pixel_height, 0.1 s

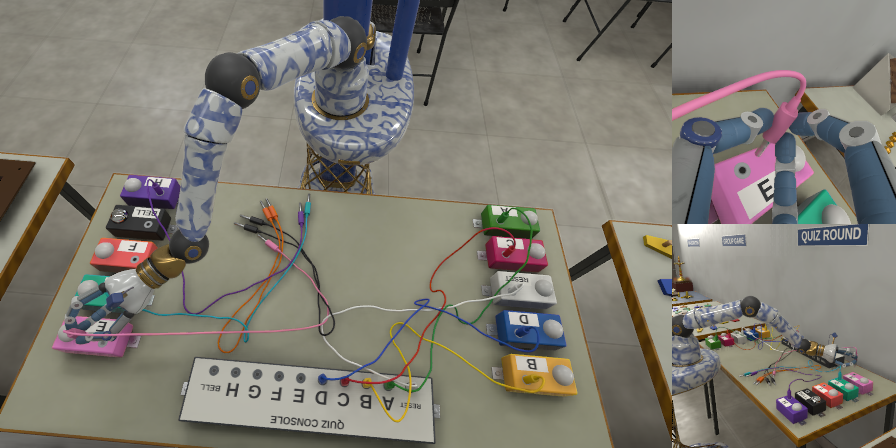R -462 709 161, -75 19 -63, -64 -1 77, 13, tips 0 -18 146, 10 7 144, -10 7 145. Base. Camera 844, 3 87 49, 100 -3 0

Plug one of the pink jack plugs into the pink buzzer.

R081330126498502500487t500517492i485490490m517489488 B500500500
